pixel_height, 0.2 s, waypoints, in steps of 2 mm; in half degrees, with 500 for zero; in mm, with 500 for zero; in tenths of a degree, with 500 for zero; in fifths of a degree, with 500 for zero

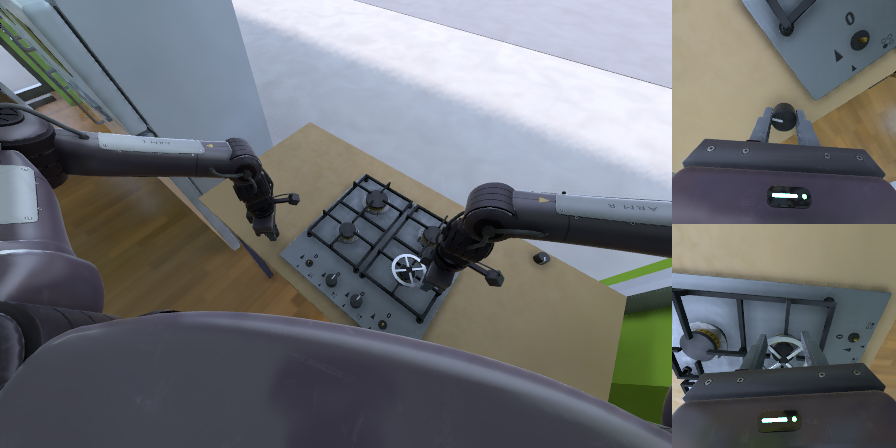R 240 581 195, 1 100 0, -51 0 -86, 48. L -194 616 352, -1 100 0, 10 1 -100, 32. Base. Head 10 58. Camera 1533, 0 85 53, 100 0 0

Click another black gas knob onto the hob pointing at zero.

R451271476500500500500 L286241458499534499489 B500500500 E500500
